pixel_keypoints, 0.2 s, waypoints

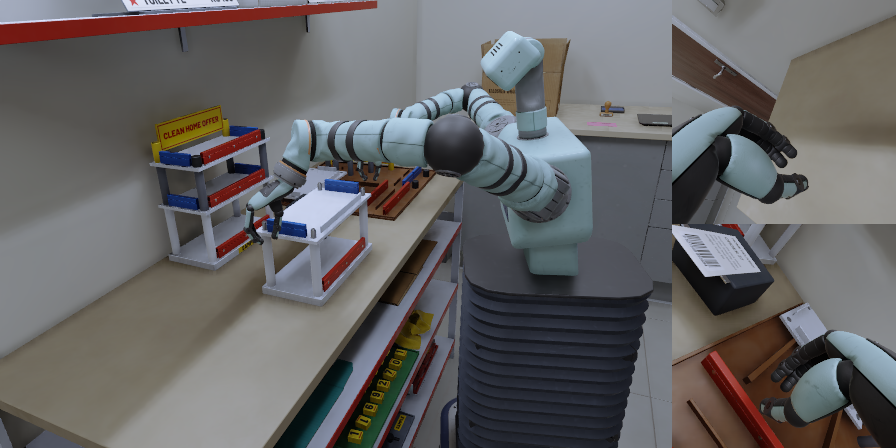R 110 -150 1629, 5 91 41, -97 -5 23, 18, tips 13 24 105, 18 55 106, 3 54 105. L -135 22 986, 4 92 39, 90 -20 38, 18, tips 12 -24 105, 18 -55 106, 3 -55 105. Base. Camera 1507, -5 -91 -40

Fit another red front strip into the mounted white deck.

R535379526543432523529431528t500500500i500500500m500500500 L421434489438519490417525490t500501500i500500500m500500500 B500500500
